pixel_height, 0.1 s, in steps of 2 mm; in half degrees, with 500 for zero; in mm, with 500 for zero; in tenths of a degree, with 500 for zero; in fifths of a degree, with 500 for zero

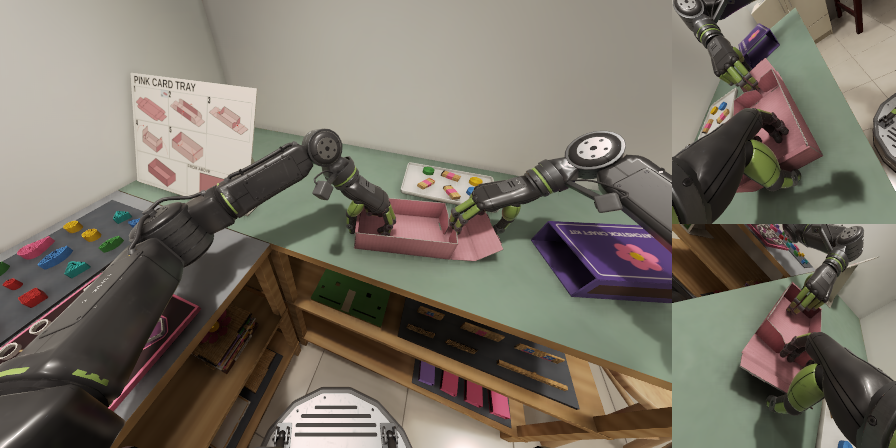R 319 376 356, -8 100 1, -99 -8 14, 64, tips 15 7 124, 24 86 125, 6 86 125, -10 40 66, -22 39 60. L 77 390 368, 2 100 -3, -99 2 13, 54, tips 15 -10 124, 24 -83 125, 6 -75 124, -10 -40 66, -21 -39 60. Base. Head 0 45. Camera 1205, 0 71 71, 100 0 0

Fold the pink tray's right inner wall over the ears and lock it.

R466228415500500498501t500500500i500500500m500500500r501500500l500500500 L366232404499500502498t500499500i500501501m500499502r500500500l501500500 B500500500
